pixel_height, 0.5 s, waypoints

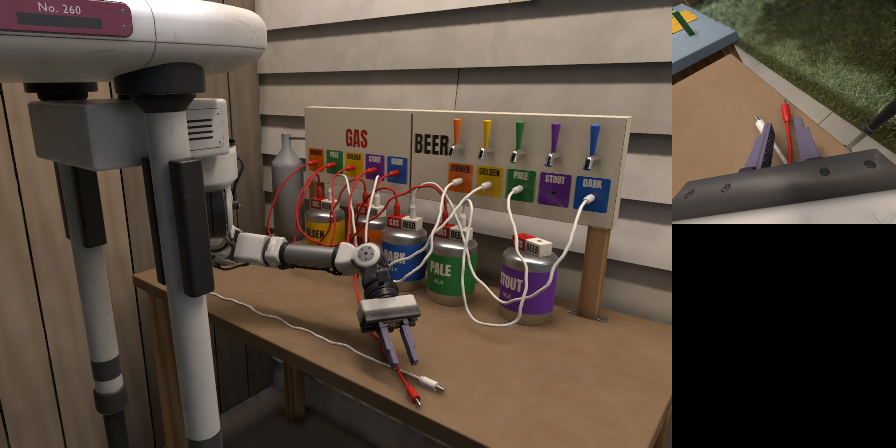R 117 490 838, 22 56 -80, -96 -1 -27, 28. Base. Camera 539, 0 27 96, 100 1 0

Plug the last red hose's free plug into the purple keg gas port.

R411389013501504500500 B500500500
